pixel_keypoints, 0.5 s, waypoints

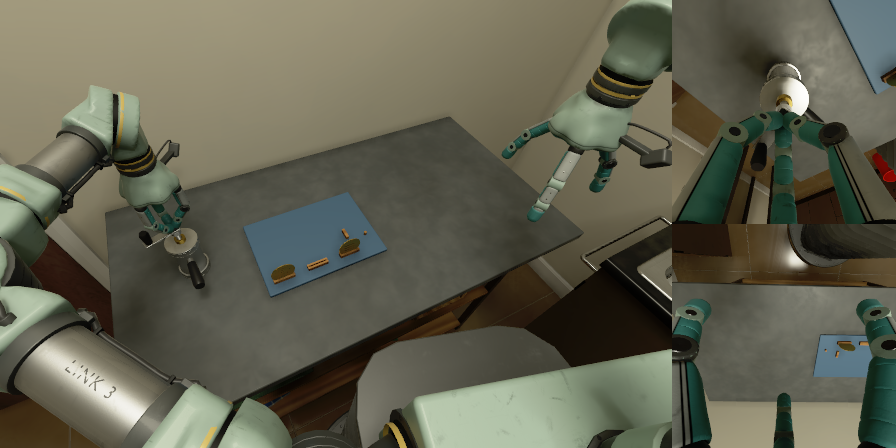R 340 -68 534, -4 63 78, -100 -6 0, 142, tips 0 -82 147, 71 41 147, -71 41 147. L -330 -3 660, -3 63 78, 96 -21 21, 0, tips 0 7 148, 8 -5 148, -7 -5 148. Base. Camera 697, 4 -62 -78

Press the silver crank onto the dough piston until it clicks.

R757338499759440499659431499t500500500 L316445530354503532325511521t500467475i463522462m538522462 B500500500
